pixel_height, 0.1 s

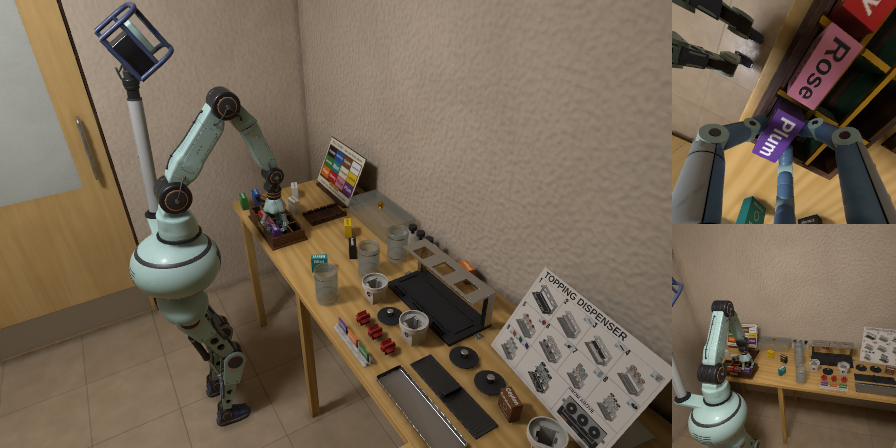R -302 1060 1701, -4 100 -3, 88 5 47, 31, tips 0 -28 147, 16 12 145, -17 12 145. Base. Camera 1130, -2 53 85, 100 5 0

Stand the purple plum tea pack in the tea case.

R276229062500500500485t500510497i497492497m503494498 B500500500
